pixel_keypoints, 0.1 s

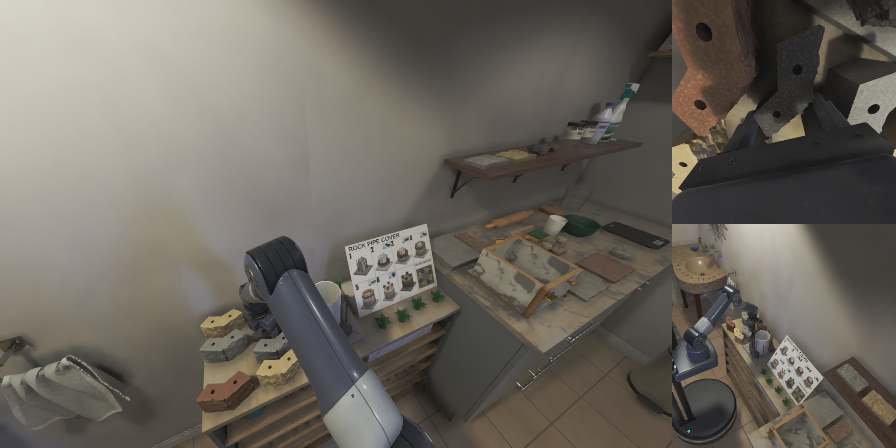R -258 397 826, 0 84 55, 90 24 -36, 78. Base. Camera 829, 0 -84 -54

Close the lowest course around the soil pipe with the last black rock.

R420617465418642465436656471
